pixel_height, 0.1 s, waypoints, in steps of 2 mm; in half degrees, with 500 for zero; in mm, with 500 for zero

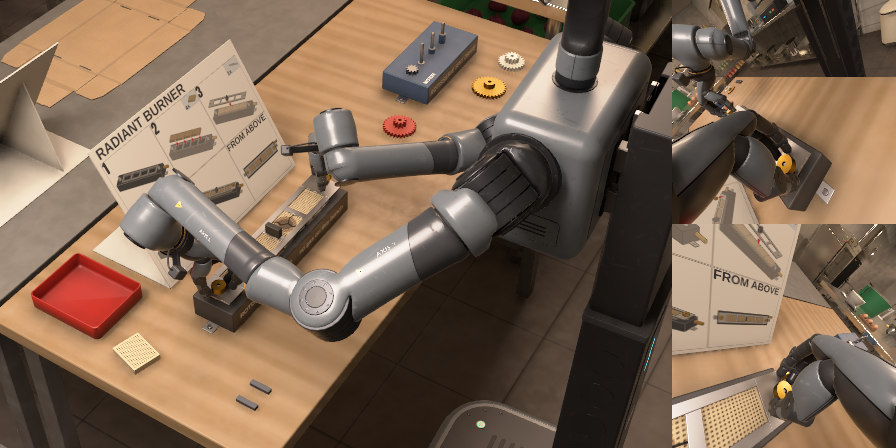R -28 1373 1595, 0 100 0, -11 0 99, 30, tips 17 23 123, 26 70 125, 6 70 125, -13 40 66. L -205 1375 1301, 0 100 1, -84 1 -55, 30, tips 17 -24 124, 26 -70 125, 6 -70 125, -13 -40 67. Camera 2277, 0 69 73, 100 0 0

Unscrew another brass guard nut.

R321176452501501499499t500500500i500500500r500500499 L219283452499501500501t501500500i500500500m500500500r500500500
